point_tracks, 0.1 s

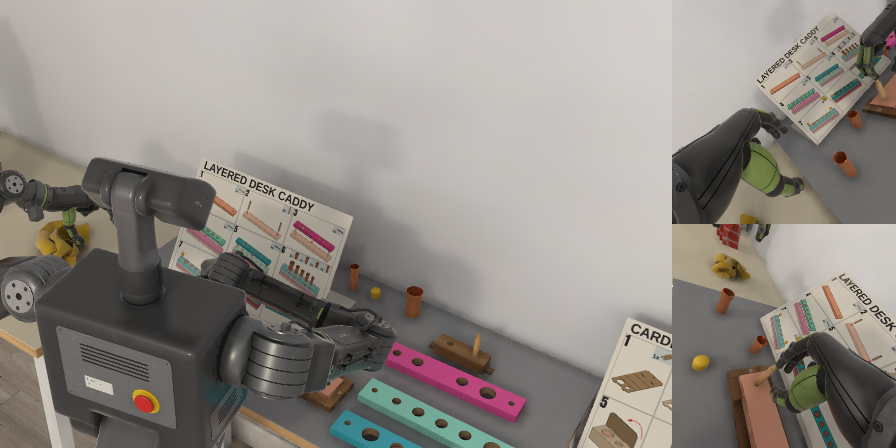R -265 159 1857, -11 71 70, -26 -70 67, 27, tips 15 26 124, 23 67 126, 6 68 125, -10 40 66, -21 39 59. L -529 11 1919, 28 69 67, -80 55 -25, 70, tips 15 -5 124, 24 -89 125, 6 -90 125, -10 -40 66, -21 -39 59. Base. Camera 1300, 4 -82 -57
0: (211.5, 259.4, 1.773)
1: (212.9, 305.8, 1.841)
2: (209.4, 289.2, 1.873)
3: (0.015, 0.026, 0.124)
4: (0.023, 0.067, 0.126)
5: (0.006, 0.068, 0.125)
6: (-0.010, 0.040, 0.066)
7: (-0.021, 0.039, 0.059)
10: (69.9, 188.8, 1.840)
11: (78.3, 239.1, 1.908)
12: (113.3, 216.7, 1.930)
13: (0.015, -0.005, 0.124)
14: (0.024, -0.089, 0.125)
15: (0.006, -0.090, 0.125)
16: (-0.010, -0.040, 0.066)
17: (-0.021, -0.039, 0.059)
base: (0.000, 0.000, 0.000)

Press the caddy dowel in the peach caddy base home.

0: (211.4, 258.6, 1.772)
1: (213.1, 305.2, 1.840)
2: (209.4, 288.4, 1.872)
3: (0.014, 0.025, 0.125)
4: (0.023, 0.069, 0.126)
5: (0.006, 0.069, 0.125)
7: (-0.021, 0.039, 0.060)
10: (70.0, 188.8, 1.840)
11: (78.2, 239.2, 1.908)
12: (113.4, 216.6, 1.931)
13: (0.015, -0.004, 0.124)
14: (0.024, -0.088, 0.125)
16: (-0.010, -0.041, 0.066)
17: (-0.021, -0.040, 0.059)
